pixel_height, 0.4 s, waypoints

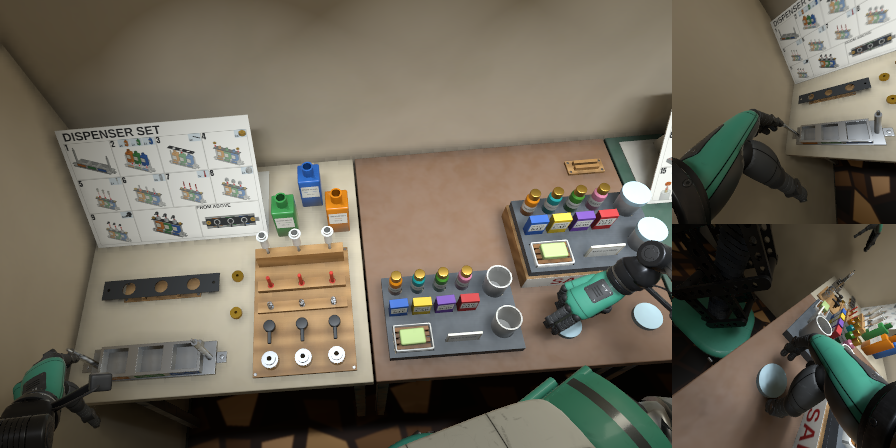R 432 1015 340, -1 100 1, -95 0 -32, 73, tips 15 3 124, 24 91 125, 7 91 126, -10 40 66, -22 39 60. L -465 815 170, 0 100 1, 55 1 -83, 96, tips 15 12 123, 21 -106 124, 4 -106 125, -13 -107 122, -28 -104 102. Base. Camera 1056, -5 87 50, 100 6 0

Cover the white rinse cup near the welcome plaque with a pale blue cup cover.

R571320039500500500499t500501500i500499500m500500500r500500499l500500500 L081389241
